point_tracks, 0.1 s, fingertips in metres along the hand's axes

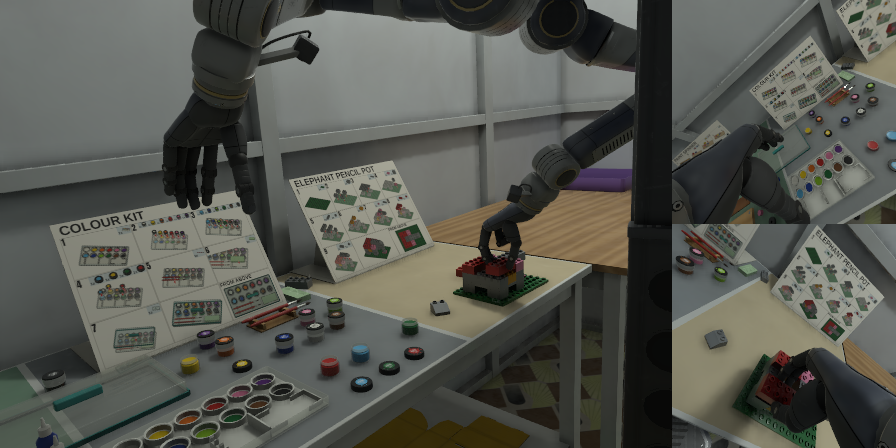R 356 82 1104, 9 97 21, -65 -10 76, 26, tips 15 27 124, 24 68 125, 6 68 125, -10 43 56, -22 42 51. L -140 -29 637, 9 97 21, 65 10 -75, 96, tips 15 12 123, 21 -106 124, 4 -106 125, -13 -107 122, -28 -104 102. Base. Camera 422, -9 -97 -21
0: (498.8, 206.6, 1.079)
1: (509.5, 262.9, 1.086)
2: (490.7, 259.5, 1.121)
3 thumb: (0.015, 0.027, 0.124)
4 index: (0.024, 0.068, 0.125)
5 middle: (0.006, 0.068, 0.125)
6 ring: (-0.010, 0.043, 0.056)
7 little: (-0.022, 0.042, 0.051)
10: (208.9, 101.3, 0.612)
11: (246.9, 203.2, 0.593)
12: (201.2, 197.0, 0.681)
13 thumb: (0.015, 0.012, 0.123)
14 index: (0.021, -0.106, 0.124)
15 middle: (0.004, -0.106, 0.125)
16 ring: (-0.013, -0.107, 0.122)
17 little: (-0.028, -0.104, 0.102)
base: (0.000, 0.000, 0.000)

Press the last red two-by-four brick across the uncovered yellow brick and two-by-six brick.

0: (499.8, 206.6, 1.082)
1: (507.2, 262.2, 1.095)
2: (494.4, 259.9, 1.118)
3 thumb: (0.018, 0.054, 0.114)
4 index: (0.022, 0.053, 0.121)
5 middle: (0.006, 0.054, 0.120)
7 little: (-0.021, 0.042, 0.051)
10: (208.7, 101.3, 0.612)
11: (246.8, 203.2, 0.593)
12: (201.2, 197.1, 0.680)
